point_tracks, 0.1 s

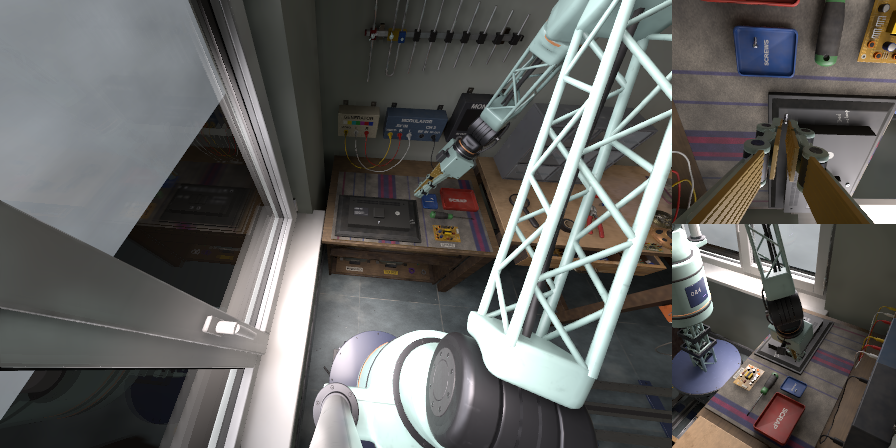R 378 -145 1007, -36 51 78, -17 79 -59, 8. Camera 882, 0 -54 -84
0: (438.5, 172.5, 0.913)
1: (419.0, 188.6, 1.015)
2: (419.3, 192.9, 0.999)

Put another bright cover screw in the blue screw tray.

0: (443.1, 172.8, 0.921)
1: (428.5, 190.4, 1.026)
2: (428.9, 193.6, 1.014)
